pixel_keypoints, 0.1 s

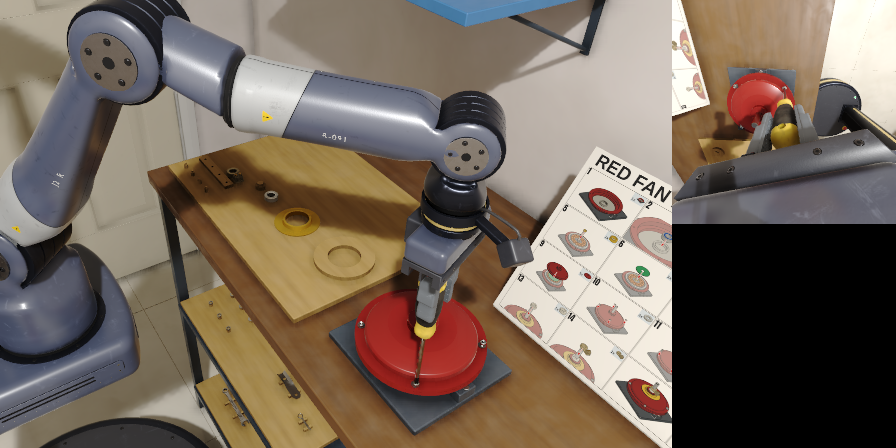R 118 91 702, -3 78 63, -60 49 -64, 31. Base. Camera 715, 3 -78 -62

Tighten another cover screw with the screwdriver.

R611497500610606488581623513 B500500500
